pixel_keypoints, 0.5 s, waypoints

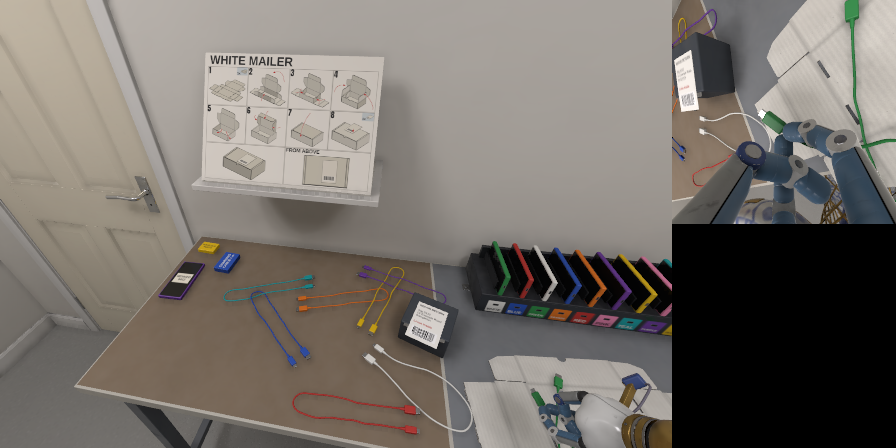R 396 344 562, -19 30 94, 24 94 -25, 12, tips 0 28 100, 7 4 144, -6 3 144. Base. Camera 720, 0 -80 -60

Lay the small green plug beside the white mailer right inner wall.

R747816599685777573690793581t500500500i496499497m504499497 B500500500
